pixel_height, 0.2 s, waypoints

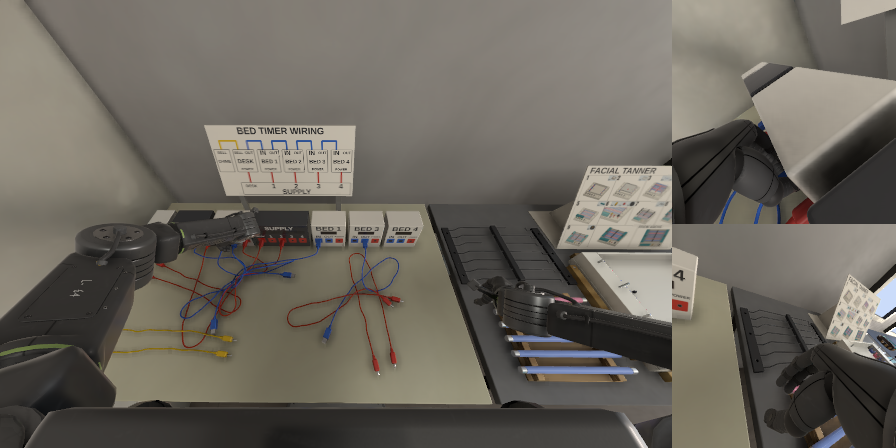R 379 572 229, -10 99 10, 71 0 71, 27, tips 13 19 104, 17 59 105, 3 59 105, -11 59 102, -23 62 91. L -365 657 460, -6 97 22, 99 8 -9, 9, tips 14 -27 104, 16 -50 106, 3 -49 105, -10 -48 101, -24 -44 92. Base. Head 0 50. Camera 705, 0 77 64, 100 0 0

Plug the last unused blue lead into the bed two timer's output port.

R480295133500500500501t500500500i500501500m500500500r500500500l500499500 L234239049500500500491t506463478i501525487m501510495r500502500l500500500 B500500500 E500500
